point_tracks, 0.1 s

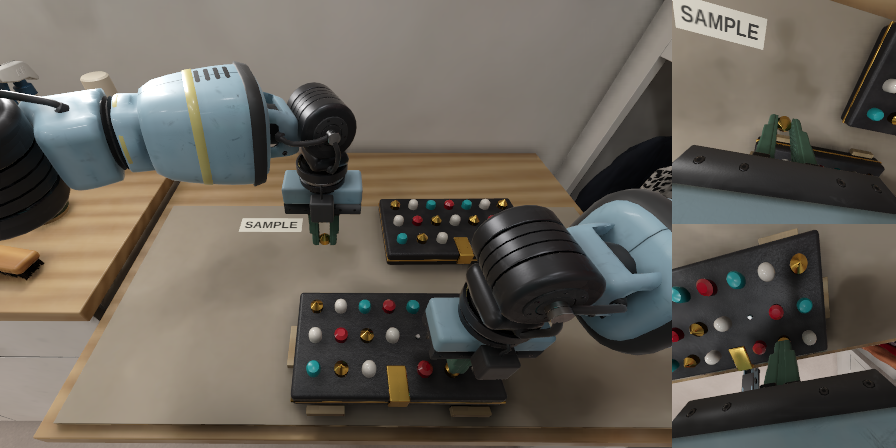R 155 176 391, 1 69 72, 100 -1 -1, 0. L -19 21 520, 0 70 72, 100 1 -1, 18. Base. Head 0 46. Camera 477, 0 -70 -72
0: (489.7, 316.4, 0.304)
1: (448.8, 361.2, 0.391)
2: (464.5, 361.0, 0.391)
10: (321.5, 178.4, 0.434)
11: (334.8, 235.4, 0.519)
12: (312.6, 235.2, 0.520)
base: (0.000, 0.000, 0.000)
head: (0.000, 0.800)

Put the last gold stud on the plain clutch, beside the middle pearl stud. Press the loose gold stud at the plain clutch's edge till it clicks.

0: (489.4, 317.1, 0.310)
1: (449.3, 362.0, 0.396)
2: (464.9, 361.8, 0.396)
10: (325.1, 179.7, 0.431)
11: (332.7, 236.8, 0.517)
12: (320.8, 236.8, 0.517)
